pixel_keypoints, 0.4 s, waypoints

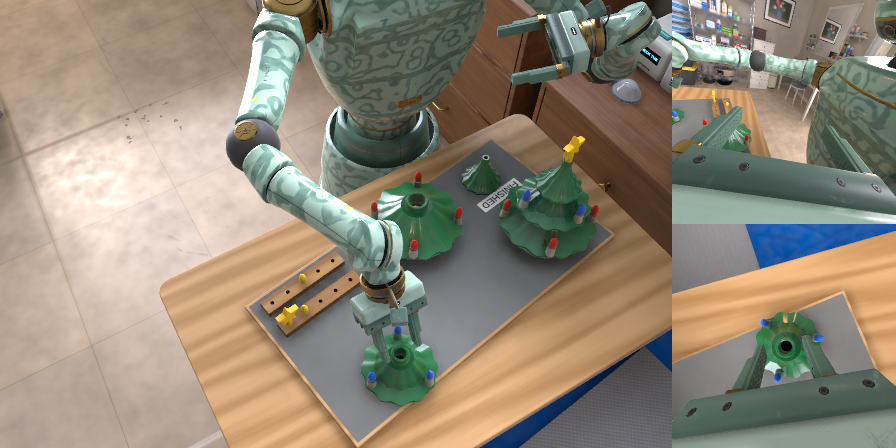R 107 203 1090, 24 82 52, -88 41 -24, 51. L 313 -303 1171, -98 17 13, -8 -84 54, 110. Base. Camera 1115, -5 -57 -82

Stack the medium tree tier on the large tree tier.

R548608518 L741225500 B501499500
